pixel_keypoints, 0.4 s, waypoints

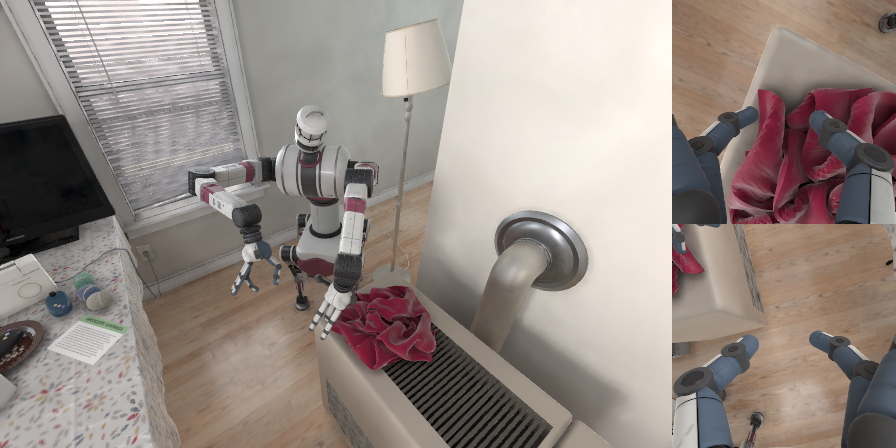R -234 198 1026, 23 97 12, -91 26 -33, 47, tips 0 -33 145, 23 102 130, 0 32 147, -23 102 130. L -1 294 1030, -15 74 66, 57 -48 66, 48, tips 0 34 145, 23 -103 129, 0 -32 147, -23 -102 130. Camera 1615, -3 -82 -57

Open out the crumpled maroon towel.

R423536500444581504422593498t500500500i500501500m500500500r500501500 L519573468518598473515626455t500500500i500500500m500499500r500499499
